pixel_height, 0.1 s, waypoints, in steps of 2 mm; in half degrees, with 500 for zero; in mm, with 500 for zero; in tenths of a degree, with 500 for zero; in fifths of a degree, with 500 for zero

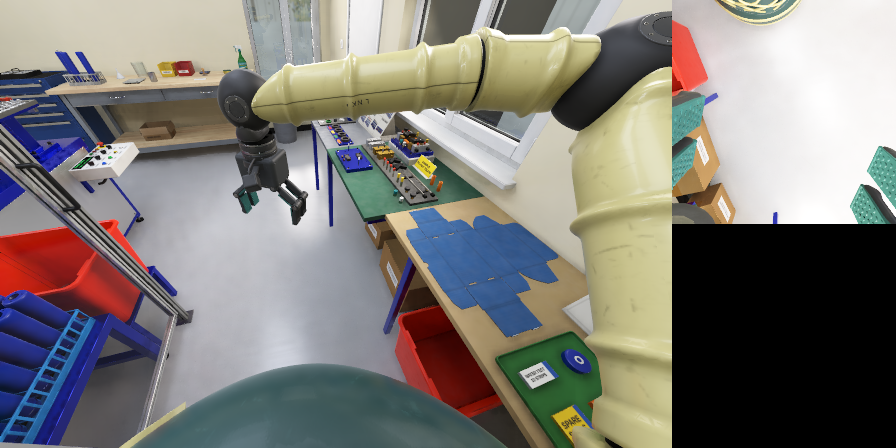R -140 333 394, 0 100 0, -95 0 31, 112. Base. Head 18 43. Camera 1459, 0 68 73, 100 0 0

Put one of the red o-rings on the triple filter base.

R274211563 B500500455
